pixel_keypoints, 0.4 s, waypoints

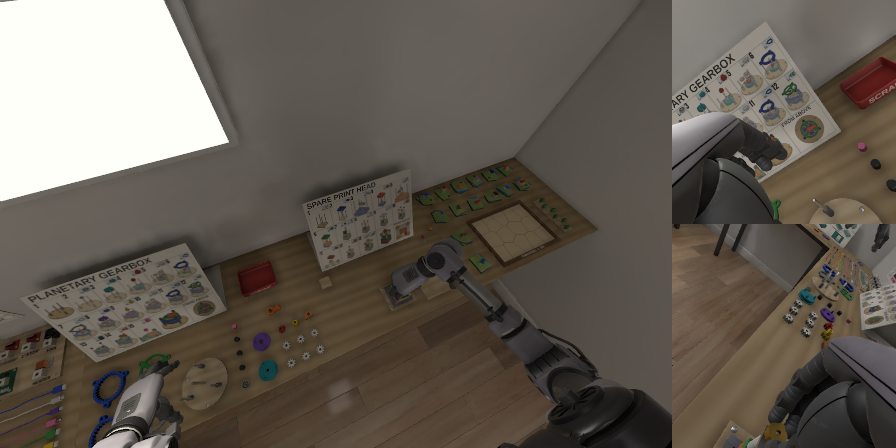R 220 231 804, 1 53 85, -91 35 -21, 10, tips 15 33 124, 22 60 125, 5 57 125, -11 40 61, -27 37 56. L -380 394 568, 0 53 85, 47 75 -47, 96, tips 15 12 123, 26 -105 124, 5 -106 125, -16 -106 122, -40 -102 103. Base. Head -28 58. Camera 910, 0 -53 -85

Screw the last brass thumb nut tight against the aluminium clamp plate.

R573584498567605490562600505t502513496i499492498m500496498r500501496l500501497 L304753500 B500500500 E502500
